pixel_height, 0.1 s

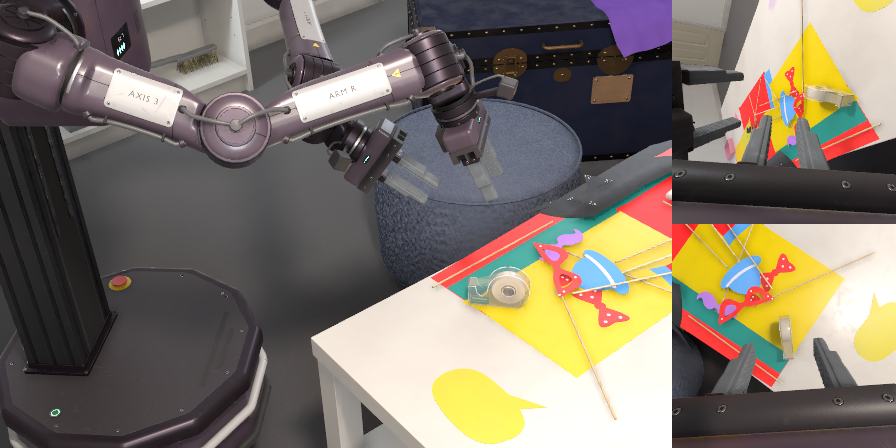R 186 781 1202, 39 91 -10, -25 0 -97, 60. L 85 802 1223, 80 55 -24, -55 84 7, 25. Camera 1029, -4 58 82, 100 7 0

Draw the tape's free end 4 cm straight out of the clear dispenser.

R490190229 L425198207
